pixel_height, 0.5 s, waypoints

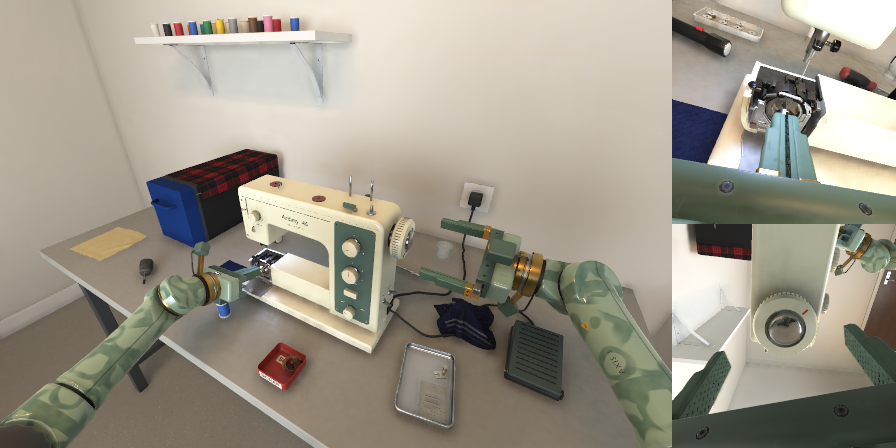R 182 301 447, -86 0 52, -49 33 -81, 110. L -205 477 599, 53 31 79, 85 -11 -52, 1. Base. Head 19 29. Camera 550, 0 49 87, 100 0 0

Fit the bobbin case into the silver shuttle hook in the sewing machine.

R437247249 L257269072500500500499 B500500500
